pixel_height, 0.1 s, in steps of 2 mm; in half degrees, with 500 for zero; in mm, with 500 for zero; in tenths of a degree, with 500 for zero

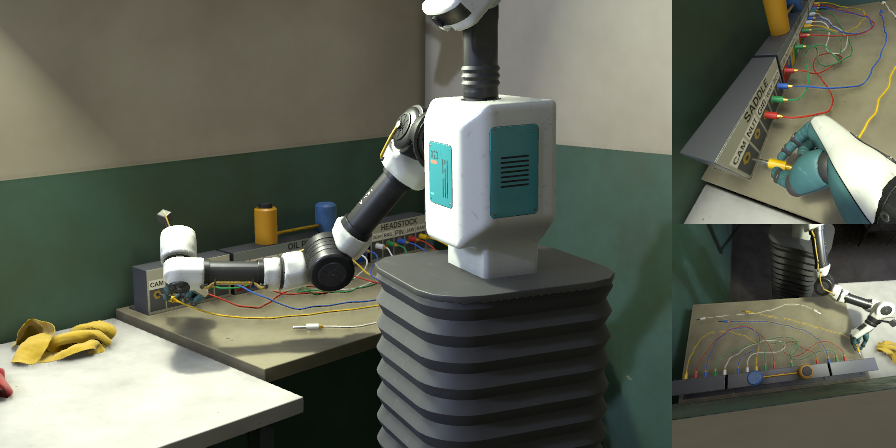R -368 569 2015, -58 71 40, 72 21 66, 2, tips 16 33 124, 16 58 126, 7 44 67, -10 42 59, -21 40 54. Base. Camera 1442, 0 20 98, 100 1 0

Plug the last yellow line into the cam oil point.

R172295437499503500498t501505499i501494498m500500500r500500499l500500500 B500500500
